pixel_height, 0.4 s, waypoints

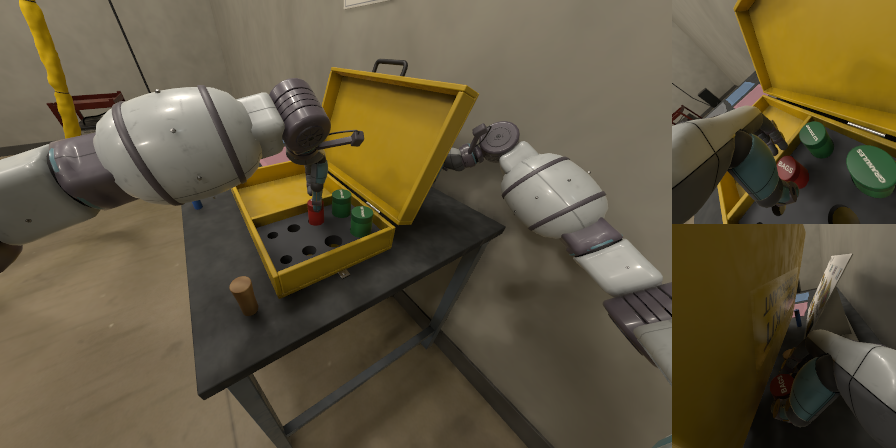R 205 337 604, -63 71 -33, -46 0 89, 36, tips 21 28 153, 30 85 155, 5 86 154. L -51 313 519, 0 100 1, 10 1 -99, 58, tips 21 -18 153, 30 -97 155, 6 -97 154. Base. Head -22 38. Camera 439, 0 62 79, 100 0 0

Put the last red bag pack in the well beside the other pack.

R420182132500511500485t502523494i500483496m500493498 L309186167500498500501t500500500i500500500m500500500
